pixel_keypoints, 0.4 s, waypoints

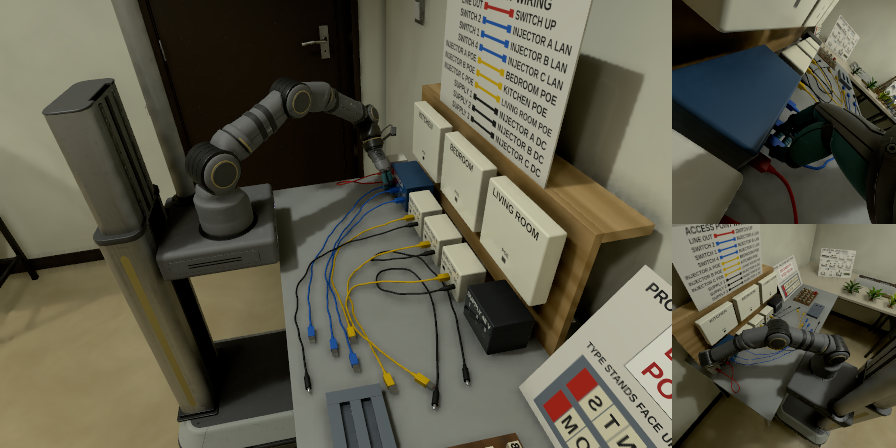R 159 -124 1307, 21 78 59, 13 57 -81, 8, tips 13 30 104, 20 50 105, 4 50 104. Base. Camera 1455, -7 -81 -58

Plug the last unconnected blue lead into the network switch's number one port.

R545389501549437498550442504t507538475i496478489m500482489 B500500500
